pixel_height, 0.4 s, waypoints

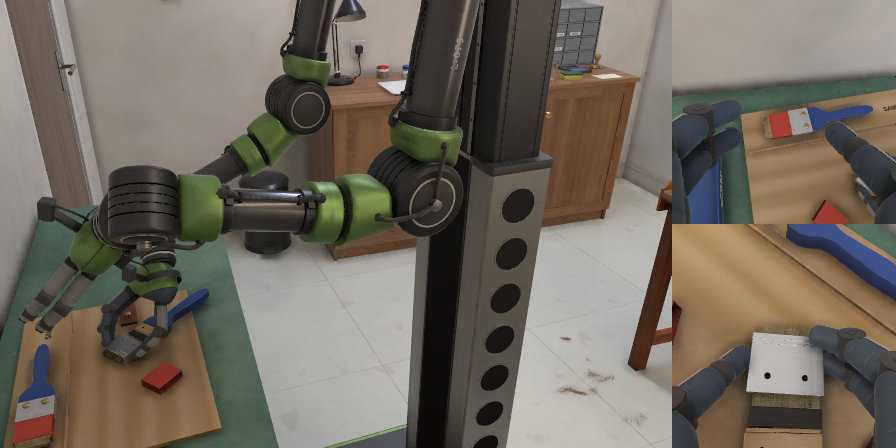R -371 648 833, -40 70 -59, -89 -16 43, 44, tips 0 -31 146, 12 26 146, -12 33 147. L -375 434 651, -70 71 -6, -8 0 100, 61, tips 0 39 146, 12 -39 147, -12 -39 147. Base. Camera 677, 0 45 89, 100 1 0

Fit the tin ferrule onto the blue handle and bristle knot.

R126340031479499513485t500503499i500501500m500494499 L048299243500500500501t500500500i500500500m500500500 B500500500
